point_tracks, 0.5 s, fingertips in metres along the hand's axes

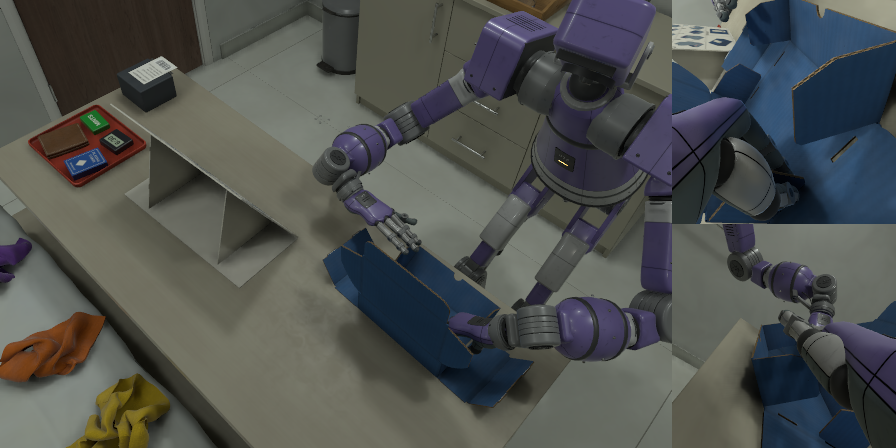R 122 44 1365, 32 85 42, 58 18 -79, 28, tips 57 104 74, 26 140 101, 4 154 102, -18 145 98. L 242 265 1212, -26 76 59, 69 58 -44, 0, tips 14 -39 123, 18 -51 124, 3 -51 125, -12 -51 121. Base. Camera 1121, 3 -64 -77
0: (373.0, 197.0, 1.315)
1: (381.3, 240.2, 1.384)
2: (395.0, 244.4, 1.346)
3 thumb: (0.057, 0.104, 0.074)
4 index: (0.026, 0.140, 0.101)
5 middle: (0.004, 0.154, 0.102)
6 ring: (-0.018, 0.145, 0.098)
10: (477.3, 313.2, 1.141)
11: (457.5, 356.1, 1.208)
12: (449.9, 349.6, 1.217)
13 thumb: (0.014, -0.039, 0.123)
14 index: (0.018, -0.051, 0.124)
15 middle: (0.003, -0.051, 0.125)
16 ring: (-0.012, -0.051, 0.121)
base: (0.000, 0.000, 0.000)

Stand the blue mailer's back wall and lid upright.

0: (365.4, 213.2, 1.329)
1: (374.3, 254.9, 1.399)
2: (387.8, 259.5, 1.361)
3 thumb: (0.057, 0.104, 0.075)
4 index: (0.026, 0.143, 0.097)
10: (477.0, 314.6, 1.144)
11: (457.6, 357.2, 1.211)
12: (450.0, 350.7, 1.220)
13 thumb: (0.020, -0.067, 0.110)
14 index: (0.021, -0.042, 0.120)
15 middle: (0.005, -0.041, 0.119)
16 ring: (-0.012, -0.050, 0.120)
